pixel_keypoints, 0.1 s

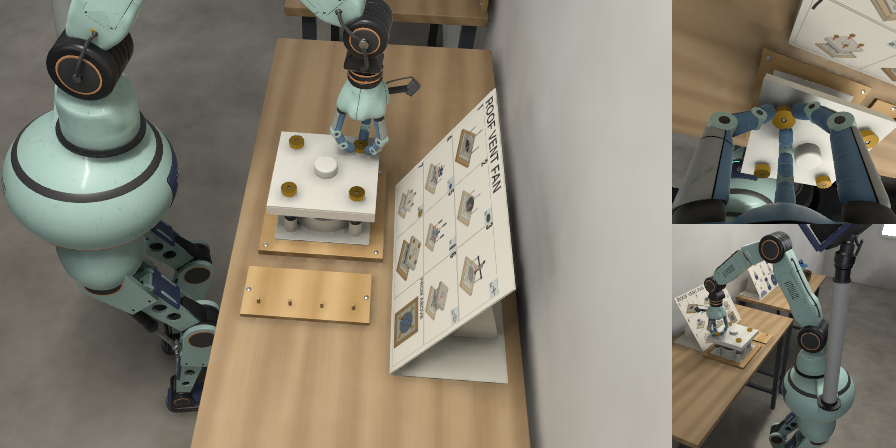R 46 -150 1351, -2 65 76, -28 73 -62, 23, tips 0 -20 146, 18 8 146, -16 12 146. Base. Camera 1071, 1 -64 -77

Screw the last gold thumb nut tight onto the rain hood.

R527295494528357497520386492t500492500i506504500m492502500 B500500500
